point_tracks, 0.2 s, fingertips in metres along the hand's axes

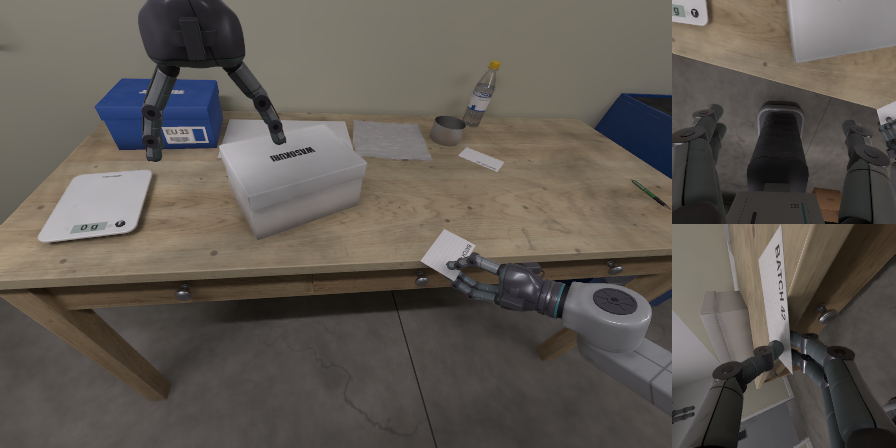R 245 95 589, -69 -18 70, 24 86 45, 0, tips 0 -9 146, 12 9 147, -12 9 147. L -148 -108 363, -8 71 70, 95 -17 28, 126, tips 0 75 145, 12 -74 147, -12 -74 147. Camera 469, 7 -70 -71
0: (520.9, 288.9, 0.505)
1: (453.8, 265.1, 0.584)
2: (454.3, 272.9, 0.593)
3 thumb: (0.000, -0.009, 0.146)
4 index: (0.012, 0.009, 0.147)
5 middle: (-0.012, 0.009, 0.147)
10: (191.6, 24.8, 0.278)
11: (275.7, 132.9, 0.383)
12: (153.2, 143.6, 0.343)
13 thumb: (0.000, 0.075, 0.145)
14 index: (0.012, -0.074, 0.147)
15 middle: (-0.012, -0.074, 0.147)

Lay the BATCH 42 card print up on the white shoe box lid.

0: (524.1, 285.3, 0.497)
1: (455.6, 261.7, 0.576)
2: (456.1, 269.5, 0.586)
3 thumb: (0.000, -0.006, 0.146)
4 index: (0.012, 0.007, 0.146)
5 middle: (-0.012, 0.007, 0.146)
10: (191.6, 24.9, 0.278)
11: (275.8, 132.9, 0.383)
12: (153.4, 143.6, 0.343)
